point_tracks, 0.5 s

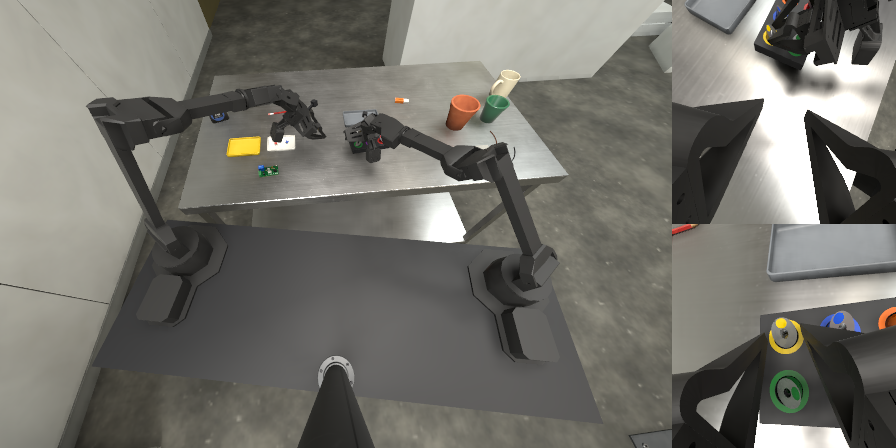R 79 -350 879, -26 -20 94, 93 -30 19, 33. L -52 -312 763, 55 17 82, 37 83 -42, 40. Camera 638, 0 -48 -88
0: (367.1, 127.8, 0.766)
1: (348.9, 135.4, 0.874)
2: (361.2, 132.4, 0.884)
10: (295.1, 111.0, 0.665)
11: (322.7, 137.3, 0.751)
12: (316.7, 125.8, 0.776)

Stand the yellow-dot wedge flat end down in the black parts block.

0: (370.5, 125.3, 0.745)
1: (350.5, 133.5, 0.853)
2: (364.5, 129.9, 0.864)
